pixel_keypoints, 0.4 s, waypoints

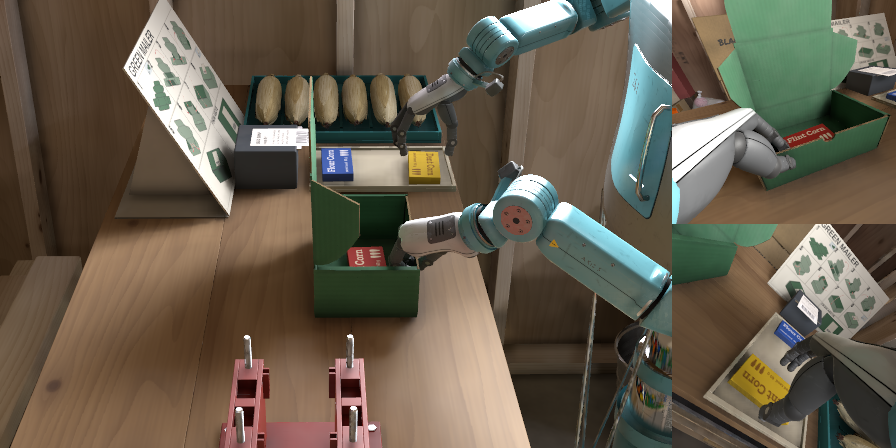R 163 -138 1737, 0 88 48, -100 -3 5, 66, tips 15 6 125, 21 87 126, 4 88 125. L 115 55 1368, -9 47 88, 100 4 8, 0, tips 14 -42 124, 18 -54 125, 3 -54 125. Base. Camera 772, 0 -88 -48

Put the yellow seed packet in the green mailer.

R591315509609408509566407509t500504500i500497500m500498500 L594497500588557500570556500t503476489i501515493m501511494 B500500500
